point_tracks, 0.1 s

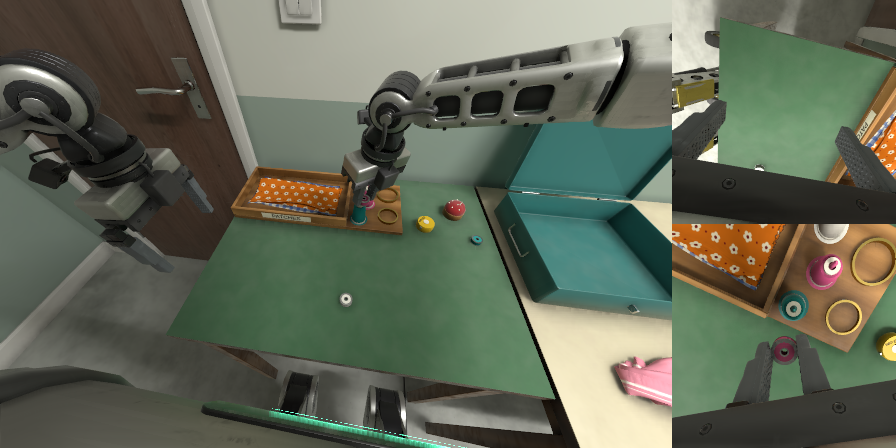R 61 -59 483, -10 50 86, 87 -37 32, 25. L -245 15 365, 10 65 75, 14 -76 64, 110. Base. Head 9 50. Camera 1238, 0 -65 -76
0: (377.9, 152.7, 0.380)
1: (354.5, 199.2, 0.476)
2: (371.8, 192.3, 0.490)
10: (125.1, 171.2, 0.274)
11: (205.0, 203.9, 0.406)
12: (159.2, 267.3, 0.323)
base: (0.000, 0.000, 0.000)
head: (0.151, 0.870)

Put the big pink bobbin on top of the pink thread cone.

0: (381.1, 137.7, 0.410)
1: (359.5, 183.8, 0.507)
2: (373.7, 178.4, 0.520)
10: (125.4, 171.1, 0.274)
11: (205.2, 203.8, 0.406)
12: (159.3, 267.2, 0.323)
